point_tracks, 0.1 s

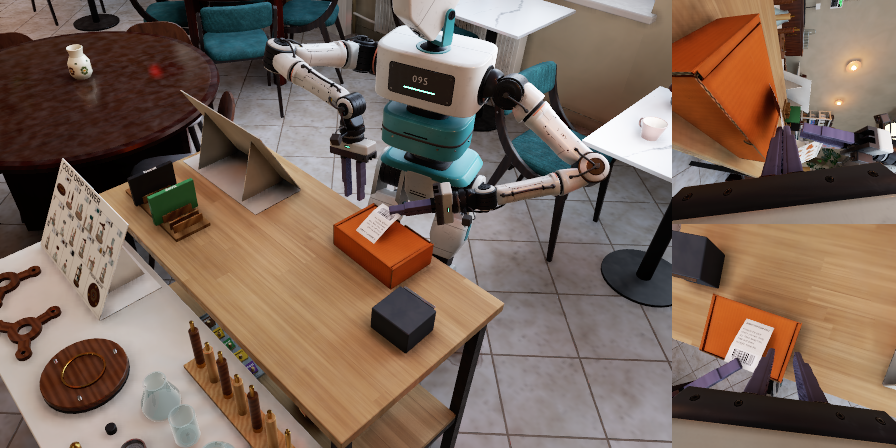R 53 -87 1633, 5 87 50, -77 -29 58, 34. L 164 -37 1632, -98 14 13, -19 -63 -75, 0. Base. Camera 1943, 1 -77 -64
0: (352.1, 153.6, 1.573)
1: (361.1, 194.9, 1.617)
2: (346.2, 190.1, 1.648)
10: (434.7, 204.0, 1.617)
11: (392.1, 207.8, 1.625)
12: (393.0, 212.4, 1.640)
base: (0.000, 0.000, 0.000)

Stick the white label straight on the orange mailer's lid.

10: (434.0, 208.7, 1.628)
11: (391.7, 212.5, 1.636)
12: (392.5, 217.0, 1.651)
